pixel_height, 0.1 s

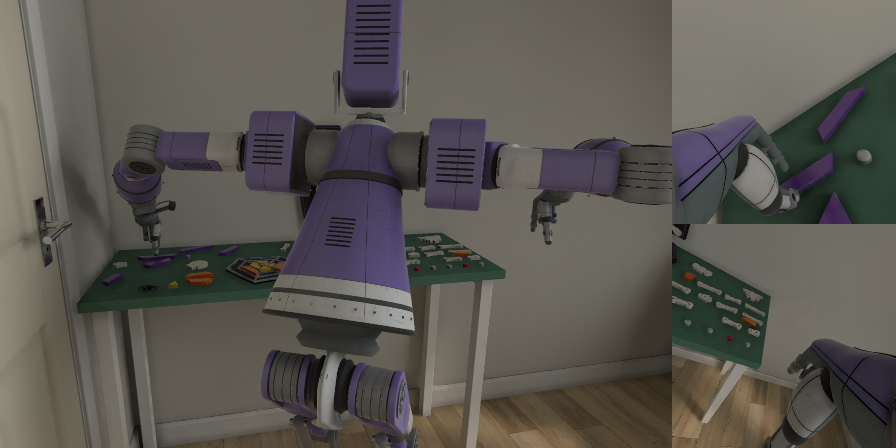R 537 308 1120, 0 100 0, 11 0 99, 72, tips 15 -12 123, 15 106 124, 6 44 74, -10 40 66. L -566 435 1352, 0 100 0, 28 0 -96, 13, tips 15 -27 124, 15 -67 126, 6 -44 74, -10 -40 66. Base. Camera 469, 0 25 97, 100 -1 0

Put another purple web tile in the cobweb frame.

R539233161500500500499t500500500i500500500m500500500r500500500 L157252020500500500499t500501500i500500500m500500500r500500500 B500500500
